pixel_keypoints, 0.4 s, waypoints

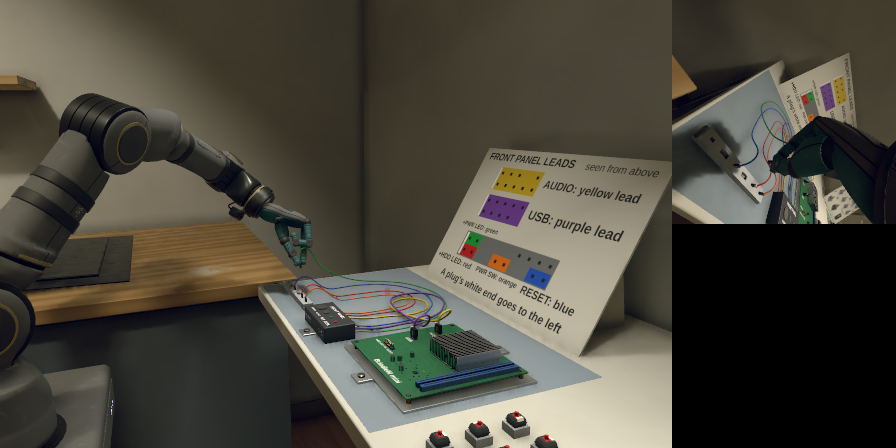R -67 65 970, 23 96 -19, 96 -18 21, 0, tips 12 34 105, 14 44 106, 5 37 55. Base. Camera 1108, -2 -98 -20

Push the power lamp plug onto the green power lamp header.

R479472396489575393500571393t502511496i501490496m500500501
